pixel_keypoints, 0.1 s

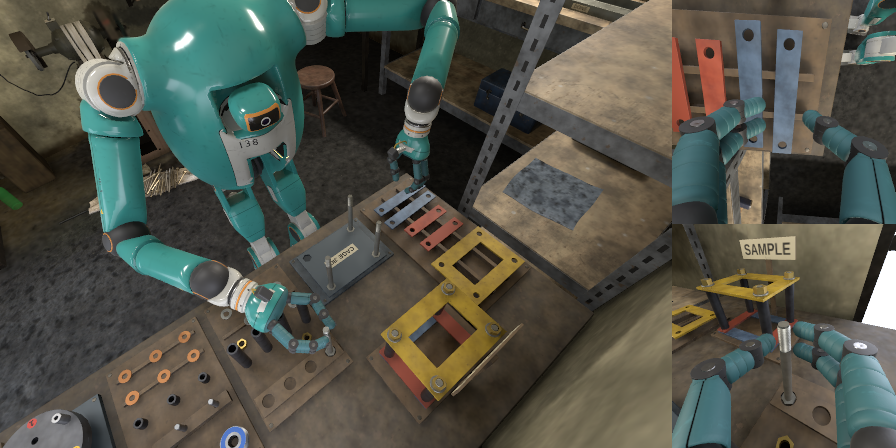R -22 195 589, 92 38 -10, -37 75 -54, 17, tips 0 -17 145, 12 17 146, -12 17 146. L 179 -112 856, -4 69 72, -62 -58 53, 36, tips 0 27 146, 12 -26 147, -12 -26 147. Base. Camera 705, -5 -60 -80

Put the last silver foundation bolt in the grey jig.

R428619500490648496484670503t500504501i500496500m500496500 L576376500560428498573443503t500500499i500500500m500500500
